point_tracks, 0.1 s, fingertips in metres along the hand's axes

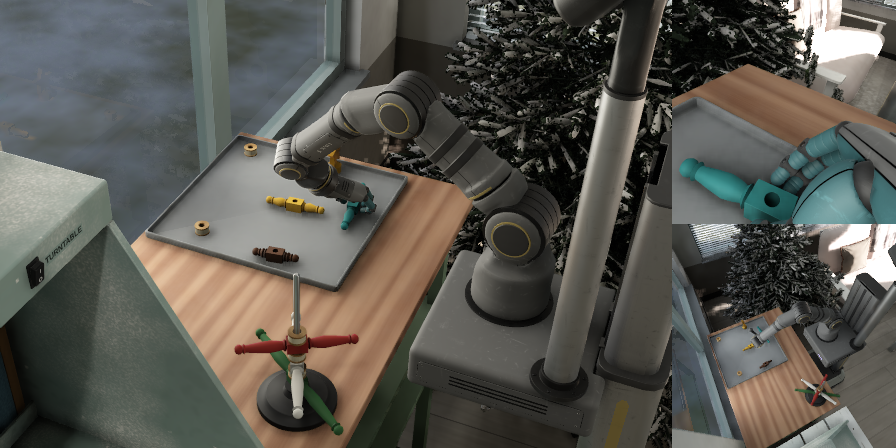R 36 -42 1927, 5 34 94, 96 24 -14, 30, tips 13 19 104, 17 60 105, 3 62 105. Base. Camera 1149, 2 -80 -60
0: (350.4, 179.0, 1.814)
1: (340.8, 198.9, 1.931)
2: (364.6, 204.8, 1.924)
3 thumb: (0.013, 0.019, 0.104)
4 index: (0.017, 0.060, 0.105)
5 middle: (0.003, 0.062, 0.105)
base: (0.000, 0.000, 0.000)

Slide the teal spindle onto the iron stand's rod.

0: (350.4, 179.7, 1.816)
1: (342.7, 200.0, 1.931)
2: (362.5, 204.9, 1.925)
3 thumb: (0.013, 0.027, 0.102)
4 index: (0.017, 0.054, 0.104)
5 middle: (0.003, 0.059, 0.104)
